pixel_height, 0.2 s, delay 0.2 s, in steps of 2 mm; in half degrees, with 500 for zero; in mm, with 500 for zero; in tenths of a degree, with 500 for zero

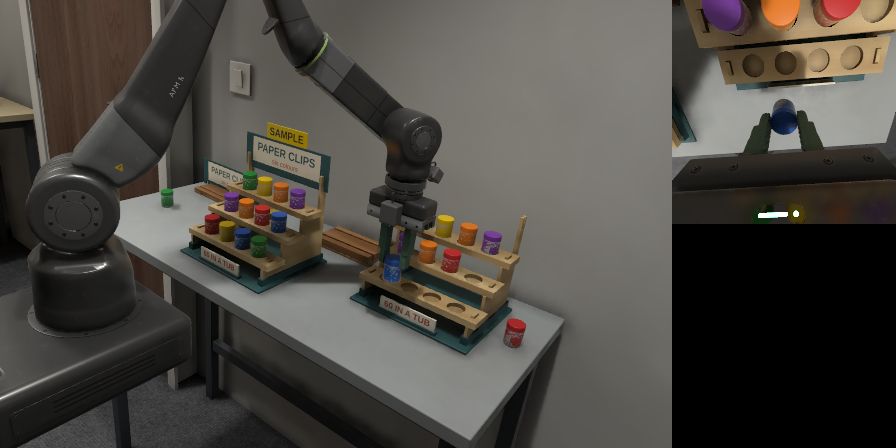R 140 404 838, 0 100 -1, 78 0 -63, 32. Base. Camera 1358, 3 38 92, 100 -9 0

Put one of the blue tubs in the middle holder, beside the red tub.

R447249490500500500497 B500500500
